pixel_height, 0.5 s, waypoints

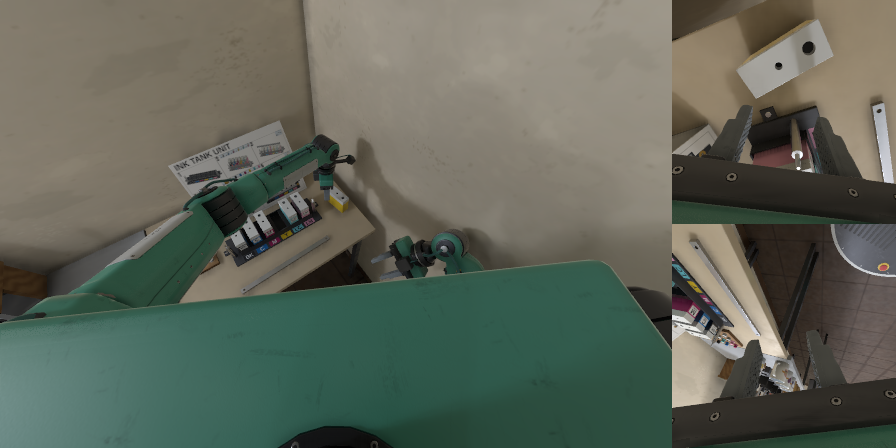R 131 643 210, -67 74 -3, 48 41 -77, 44. L -38 708 548, -1 100 0, 7 0 -100, 60. Base. Head -6 61. Camera 828, 0 87 49, 100 0 0

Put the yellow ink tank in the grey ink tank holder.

R379267185500500500500 L336189108500591500500 B500500500 E500500
